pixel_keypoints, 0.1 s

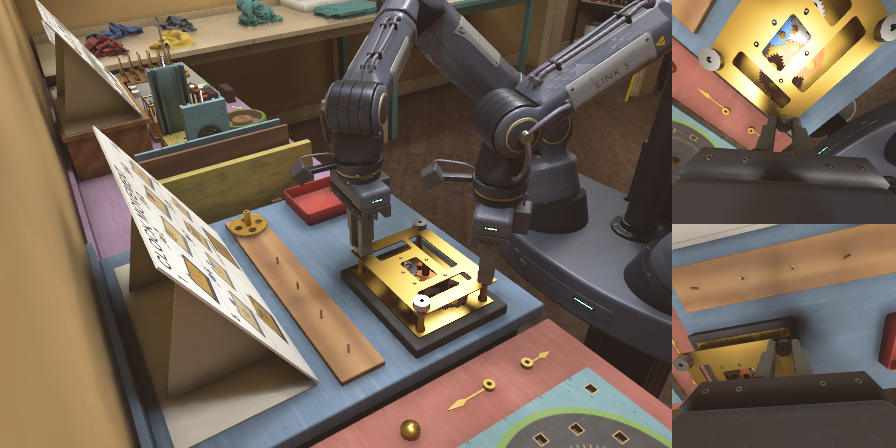R 39 30 810, 5 83 55, -41 -48 77, 21. L 218 65 740, 5 83 55, 35 -53 77, 21. Base. Camera 553, -5 -83 -55

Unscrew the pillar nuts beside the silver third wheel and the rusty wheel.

R521426500538535501510518500 L659461500643550510656585490 B500500500
